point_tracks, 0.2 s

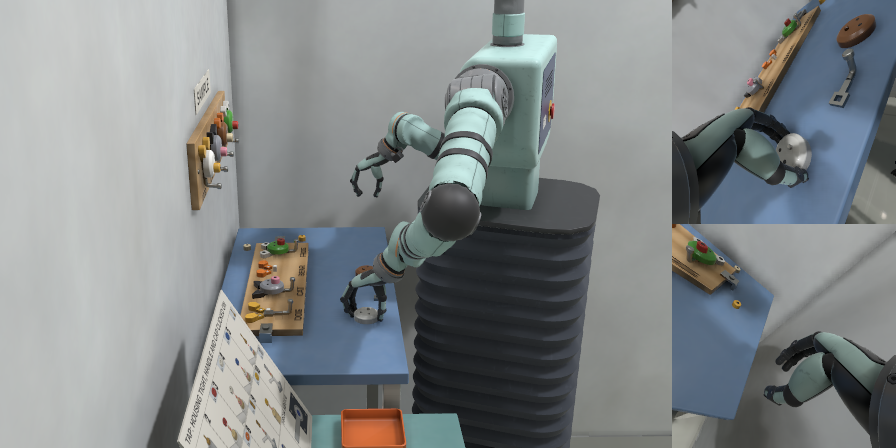R 82 -82 2117, 1 93 37, -94 -12 31, 31, tips 12 17 104, 20 61 105, 5 61 105. L 61 184 1673, 1 93 37, 91 15 -39, 45, tips 13 -8 105, 20 -66 105, 5 -66 105. Base. Camera 1639, -1 -93 -37
0: (366.9, 147.1, 2.072)
1: (375.9, 192.5, 2.109)
2: (357.2, 190.4, 2.125)
3: (0.012, 0.017, 0.104)
4: (0.020, 0.061, 0.105)
5: (0.005, 0.061, 0.105)
10: (365.1, 258.9, 1.629)
11: (379.4, 315.1, 1.660)
12: (350.4, 309.0, 1.686)
13: (0.013, -0.008, 0.105)
14: (0.020, -0.066, 0.105)
15: (0.005, -0.066, 0.105)
base: (0.000, 0.000, 0.000)

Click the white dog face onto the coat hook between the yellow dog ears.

0: (366.8, 147.1, 2.072)
1: (375.8, 192.5, 2.109)
2: (357.1, 190.4, 2.125)
10: (365.2, 259.2, 1.630)
11: (376.0, 314.8, 1.664)
12: (353.7, 310.2, 1.684)
13: (0.015, -0.036, 0.099)
14: (0.019, -0.052, 0.102)
15: (0.005, -0.051, 0.101)
